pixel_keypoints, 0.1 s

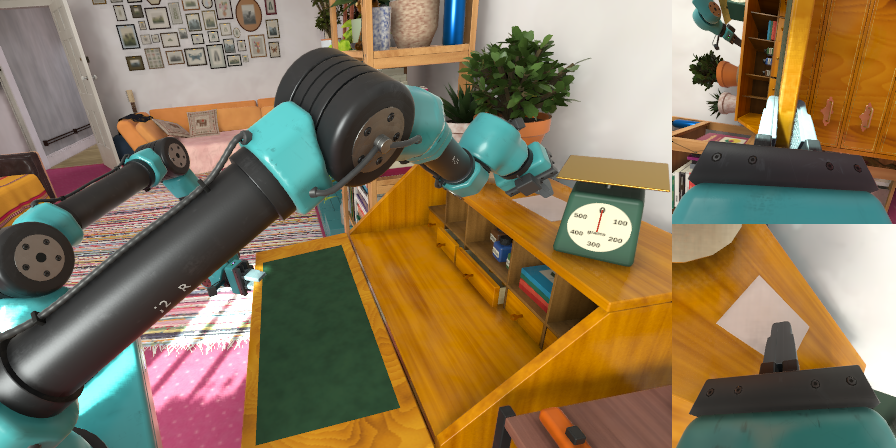R 419 -75 749, 79 38 47, 61 -42 -67, 0. L -221 165 1088, 89 5 -45, 17 88 44, 17. Camera 1307, -7 -90 -43

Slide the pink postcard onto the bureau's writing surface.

R672402500701447500710440500 L394589511425600507423589511
